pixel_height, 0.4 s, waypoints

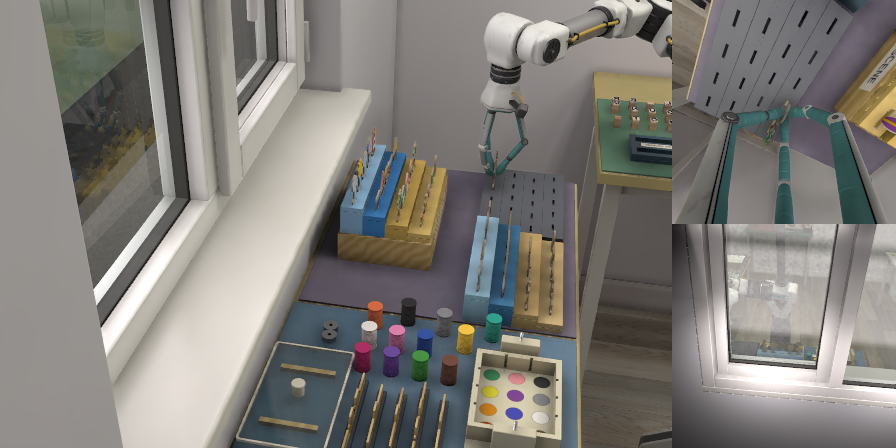R 332 892 1598, 0 100 0, -98 0 22, 5, tips 0 -8 200, 8 6 200, -8 5 200. Base. Camera 937, 0 54 84, 100 0 0

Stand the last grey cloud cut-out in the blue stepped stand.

R495140125498500501495t500515494i485490493m515490493 B500500500
